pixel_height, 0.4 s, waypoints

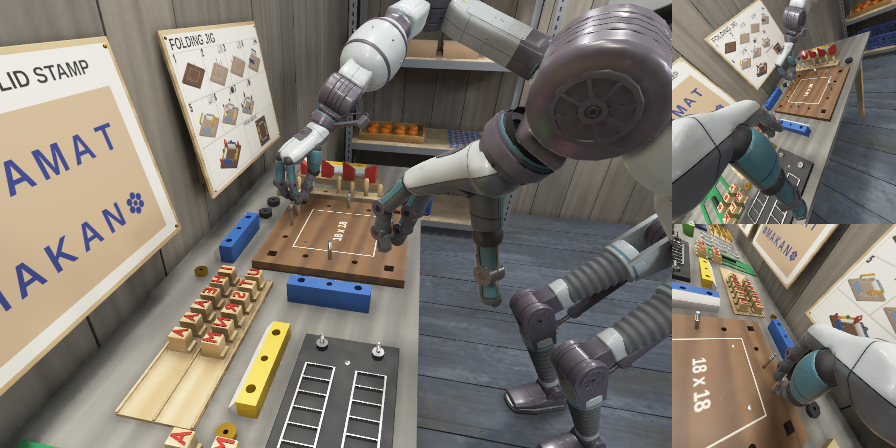R -85 405 844, -6 100 -4, -83 -8 -56, 0, tips 22 47 153, 34 66 155, 9 68 155. L 125 267 380, 0 100 0, 63 0 -78, 119, tips 22 14 152, 30 -130 154, 6 -130 154. Camera 479, 1 50 87, 100 -1 0

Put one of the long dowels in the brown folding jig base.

R297196069500500500499t501505498i499498499m500498499 L436260212
